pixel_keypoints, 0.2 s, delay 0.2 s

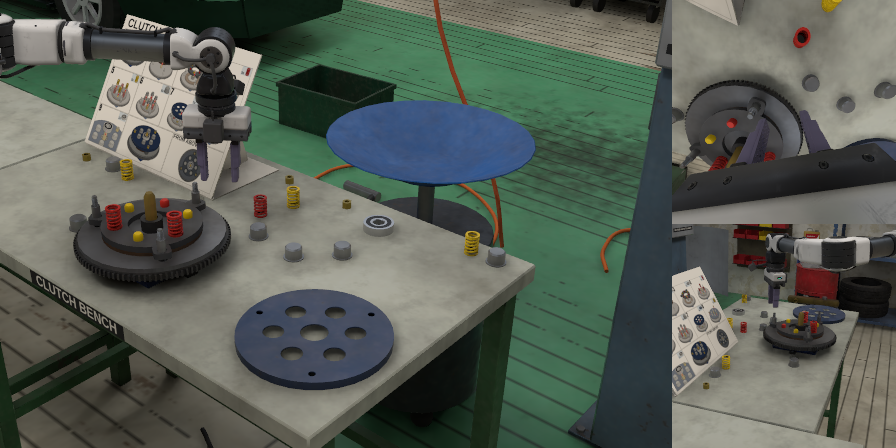R -206 -90 1593, -2 88 48, 100 5 -6, 44. Base. Camera 820, 1 -88 -48

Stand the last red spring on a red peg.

R414326552399416550432418550
